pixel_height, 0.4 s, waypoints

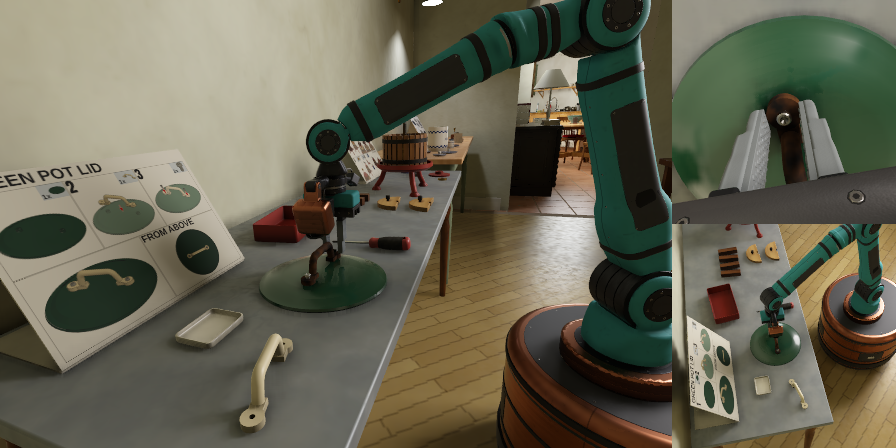R -18 268 735, 0 100 0, 93 0 -37, 24. Camera 319, -1 28 96, 100 5 0

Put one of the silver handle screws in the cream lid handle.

R333246049500500500476
